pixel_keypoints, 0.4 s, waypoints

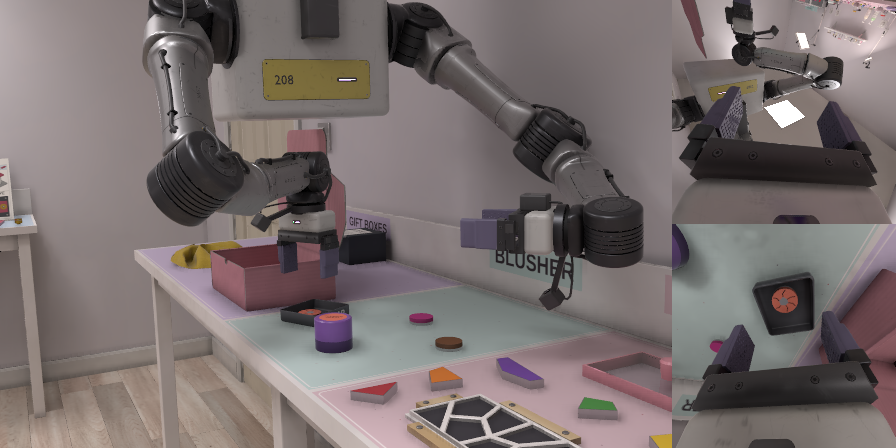R -49 79 1274, 3 99 13, -78 -5 62, 84. L 202 5 984, -89 -3 46, -46 14 -88, 94. Base. Camera 1165, -3 -99 -13

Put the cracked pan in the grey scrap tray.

R468459500495562497448554502 L731502499631506499654490499 B500500500
